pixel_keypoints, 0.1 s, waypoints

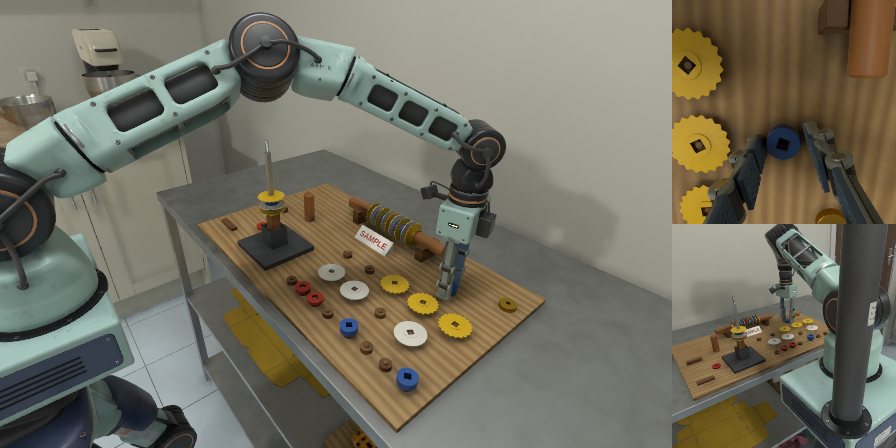R 224 115 752, -1 86 50, 60 -40 69, 41. Base. Camera 510, 1 -86 -50

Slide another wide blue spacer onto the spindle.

R623508500608595508616578492 B500500500
